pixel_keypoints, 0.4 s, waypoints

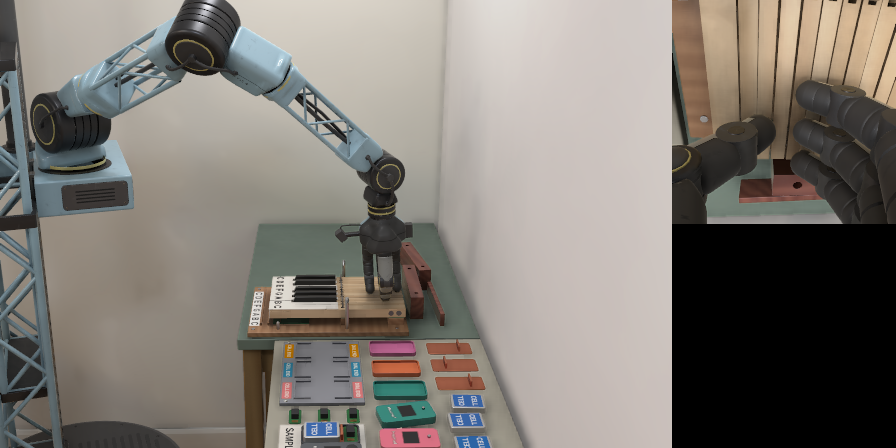R 107 140 1932, 5 91 41, -5 -41 91, 12, tips 0 -19 175, 30 17 178, 0 17 178, -30 17 178. Camera 833, 0 -95 -32

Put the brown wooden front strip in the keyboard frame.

R547512497550592496549580499t500499501i500501500m500501500r500501501
